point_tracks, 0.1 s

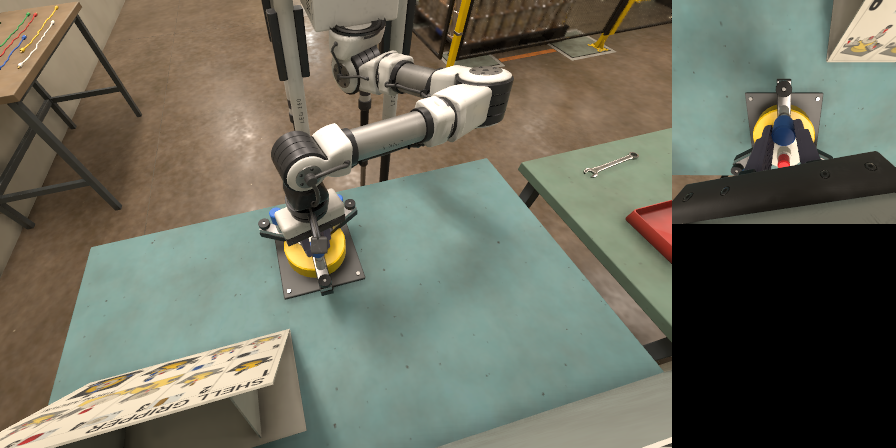R -38 44 602, 6 58 81, -89 40 -23, 28. Base. Camera 679, -5 -59 -81
0: (308.1, 207.2, 0.505)
1: (326.6, 240.1, 0.608)
2: (304.9, 250.2, 0.597)
base: (0.000, 0.000, 0.000)

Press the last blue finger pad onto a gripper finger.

0: (308.9, 211.2, 0.516)
1: (320.8, 245.8, 0.615)
2: (311.9, 249.9, 0.610)
